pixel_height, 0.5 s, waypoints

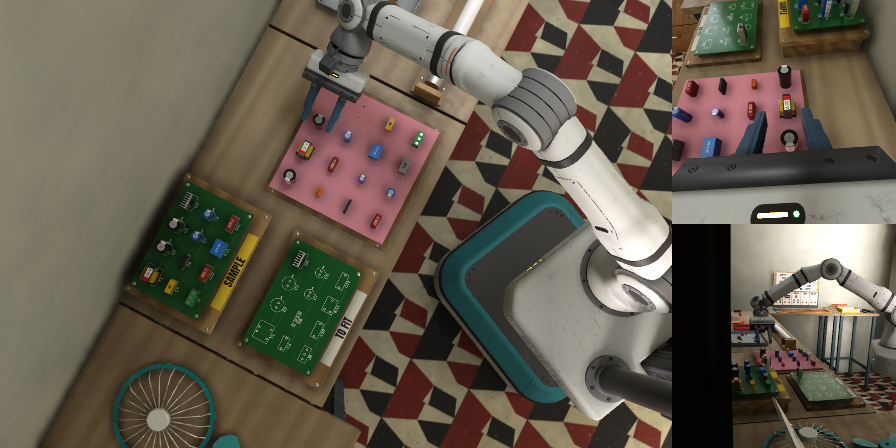R -39 1349 325, -36 61 -70, -89 0 46, 41. Camera 1430, 0 100 9, 100 0 0

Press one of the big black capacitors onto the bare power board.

R318115065500500500500
